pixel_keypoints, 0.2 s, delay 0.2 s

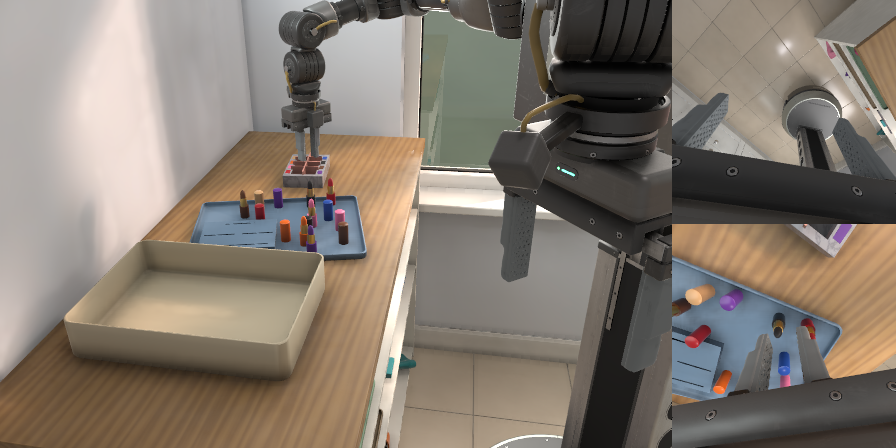R -66 -168 1476, 2 89 46, 78 -30 54, 27. L 169 56 445, 3 89 46, -43 -40 81, 110. Base. Camera 1519, -3 -89 -46

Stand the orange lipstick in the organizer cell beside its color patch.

R465343431460424433476416434 L760380500 B500500500
